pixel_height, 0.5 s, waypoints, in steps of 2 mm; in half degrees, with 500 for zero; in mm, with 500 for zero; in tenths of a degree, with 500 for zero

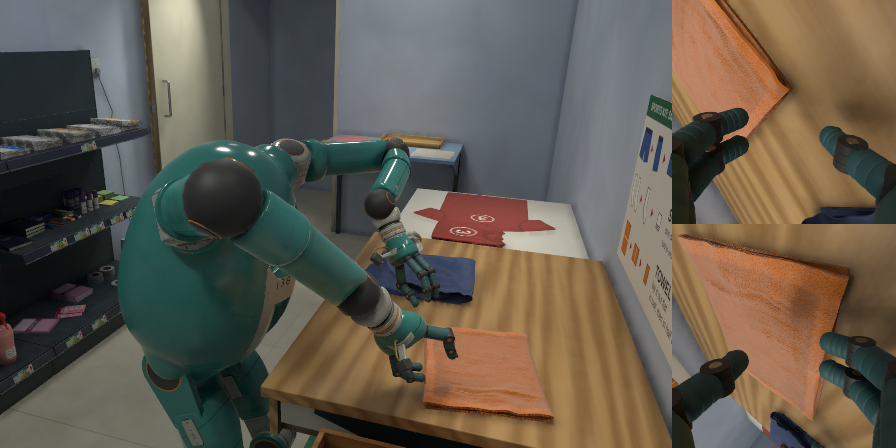R 189 548 838, 62 72 31, -77 62 12, 53, tips 0 -35 145, 12 34 147, -12 34 146. L 209 554 1106, 41 78 -47, -36 62 70, 53, tips 0 36 145, 12 -34 147, -12 -34 147. Base. Camera 1476, 1 33 94, 100 -3 0

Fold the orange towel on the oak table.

R457340476529558529501t500500500i500500500m500500500 L426292468526506501501t500500500i500500500m500500500 B500500500
